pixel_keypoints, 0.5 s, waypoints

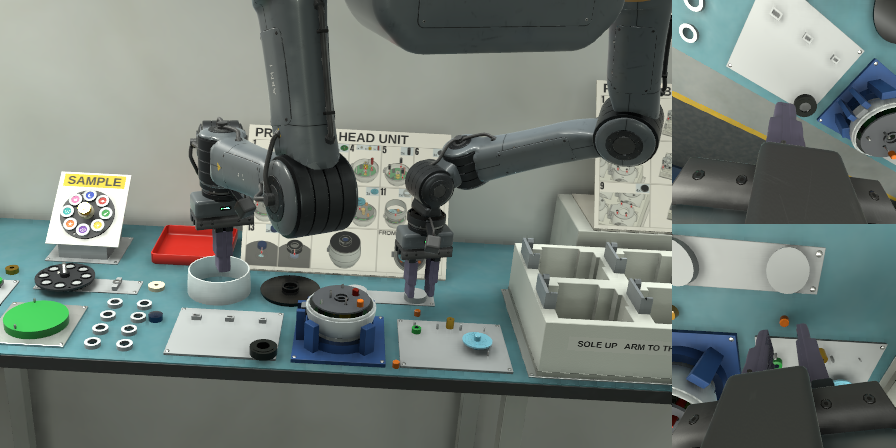R 155 120 1553, -5 92 40, 97 -5 22, 28. L -188 64 1394, -4 92 40, 93 -11 34, 0. Base. Camera 780, 4 -92 -40

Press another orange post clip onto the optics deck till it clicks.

R587530508569618508593616508 L386456500395554501380557500 B500500500
